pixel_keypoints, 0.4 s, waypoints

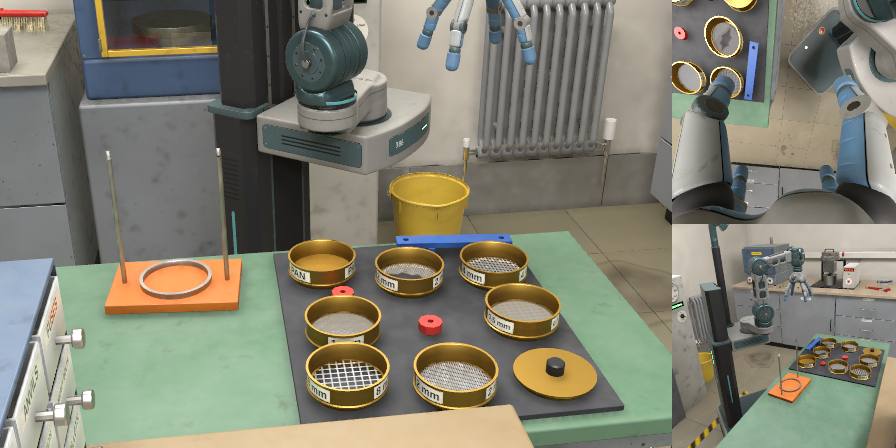R 230 -292 1435, 1 90 45, 50 -39 77, 160, tips 0 -93 158, 93 0 158, 0 93 158, -93 0 158. Base. Camera 707, 0 -89 -45

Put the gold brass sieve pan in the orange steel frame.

R642133500615255500657218500 B527497352
